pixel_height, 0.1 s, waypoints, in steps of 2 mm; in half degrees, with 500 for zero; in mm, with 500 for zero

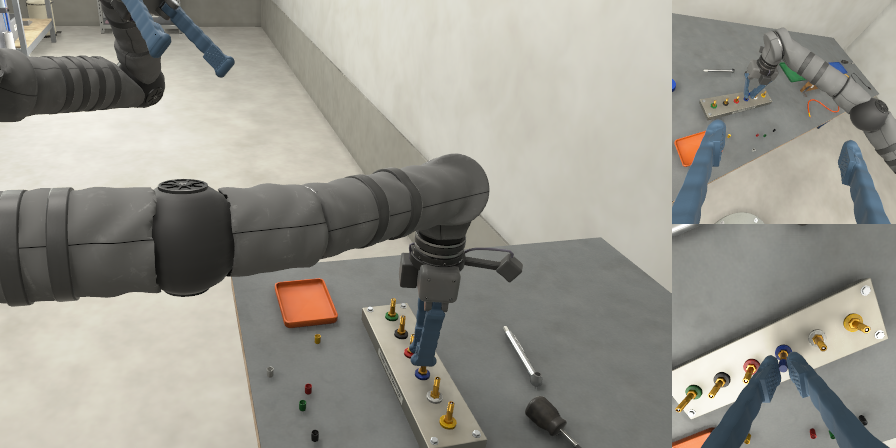R 149 550 659, 0 100 1, -4 1 -100, 9. L -184 195 831, 63 53 -57, -43 -37 -82, 124. Camera 1469, 2 47 88, 100 -5 0

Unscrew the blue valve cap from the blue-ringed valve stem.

R422349460500500500507 L192054637
